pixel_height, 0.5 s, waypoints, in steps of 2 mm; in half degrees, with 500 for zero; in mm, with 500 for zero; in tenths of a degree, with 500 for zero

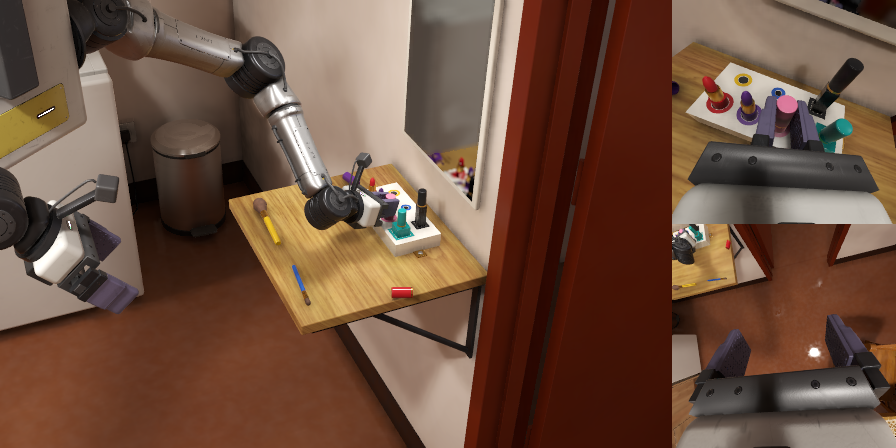R -270 698 867, 62 74 28, 37 4 -93, 94. L 119 1105 1608, 74 34 58, 61 1 -79, 21. Base. Camera 2016, 0 58 81, 100 -1 0

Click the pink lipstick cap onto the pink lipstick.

R111270660 L387197463498500500492 B500500500
